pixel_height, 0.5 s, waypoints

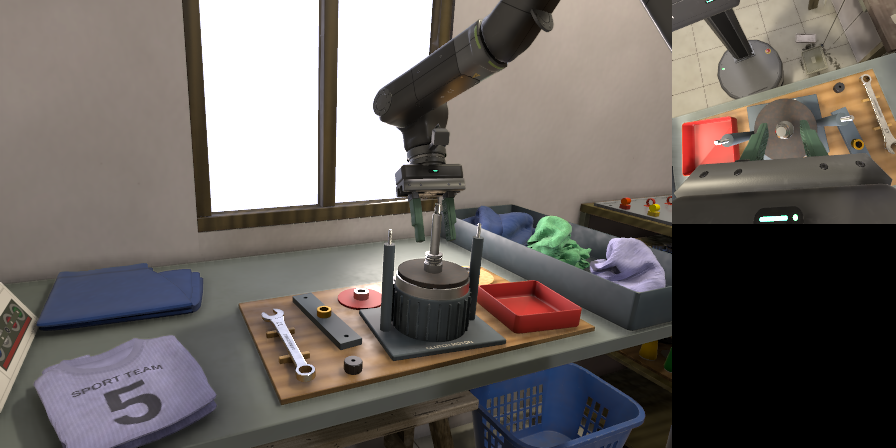R 175 232 757, 8 88 -46, -98 0 -17, 45. Base. Camera 423, 0 28 96, 100 -2 0

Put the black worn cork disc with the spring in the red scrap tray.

R433259143500500500500 B500500500
